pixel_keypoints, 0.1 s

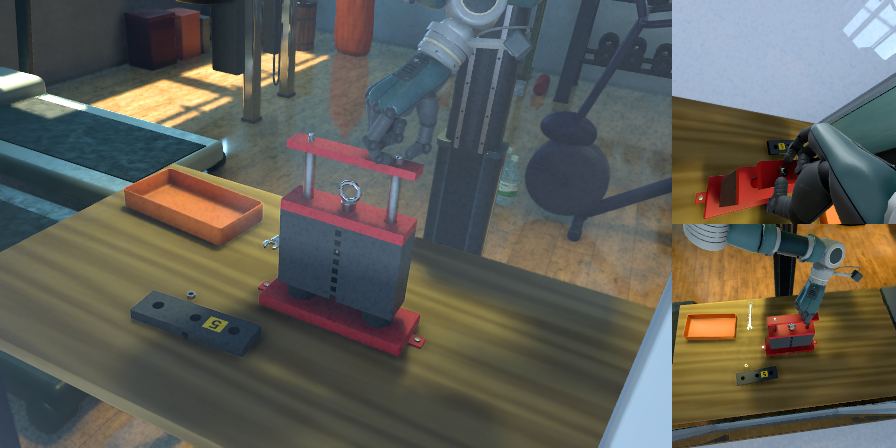R 80 -80 799, -7 87 49, -86 20 -48, 11, tips 18 29 106, 17 66 108, 7 44 68, -10 40 59, -22 41 54. Base. Camera 1395, 7 -87 -49

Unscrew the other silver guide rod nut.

R573274500574410492547407509t500499501i500501500m499500506r500500503l501498505 B500500500
